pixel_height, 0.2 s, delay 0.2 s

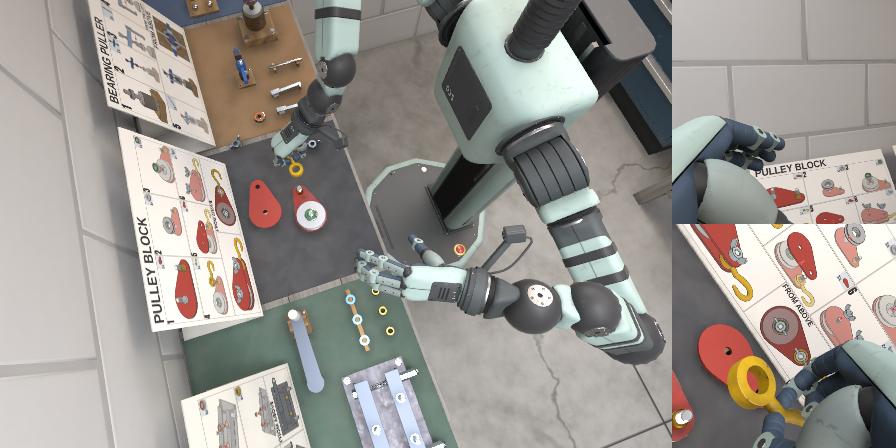R -97 825 411, 0 100 0, -90 0 -44, 0, tips 15 29 90, 16 46 92, 6 38 53, -8 36 47. L 83 553 135, -55 52 66, 83 41 37, 81, tips 13 10 103, 18 -89 104, 3 -89 105, -11 -90 102. Base. Camera 957, 1 95 30, 100 -1 0

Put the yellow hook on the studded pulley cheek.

R292171075500500500499t500504498i501494497m500500501r500500500 L385244405499500500500 B500500500
